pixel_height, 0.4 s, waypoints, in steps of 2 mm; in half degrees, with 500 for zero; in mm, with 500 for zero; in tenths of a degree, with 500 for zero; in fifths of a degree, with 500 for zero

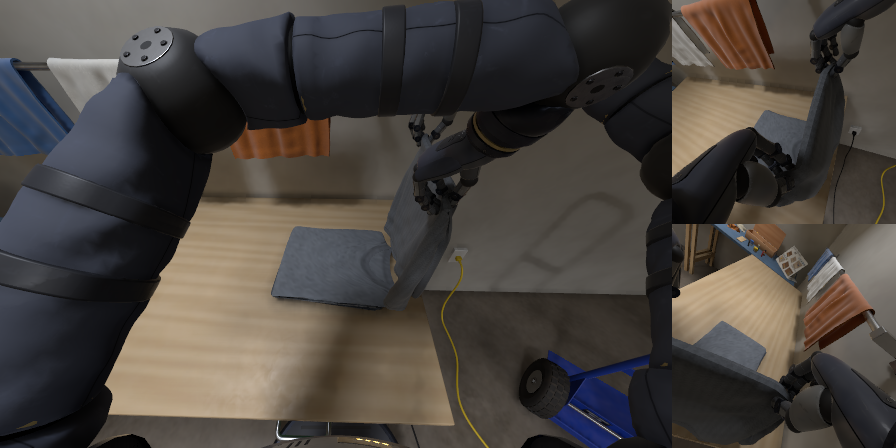R 210 237 500, 0 100 -1, -98 0 18, 2, tips 20 43 122, 21 62 125, 4 58 125, -12 54 121, -28 55 110. L 186 237 286, 34 94 0, 67 -25 -70, 1, tips 15 -42 124, 25 -57 126, 4 -59 125, -12 -53 122, -27 -53 110. Base. Head 0 46. Camera 1425, 0 72 70, 100 0 0

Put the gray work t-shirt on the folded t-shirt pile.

R371178537505503499498t500525487i499482493m500492496r500500500l500500500 L371238537500499500499t504471485i495519492m501508496r500501500l500499500 B500500500
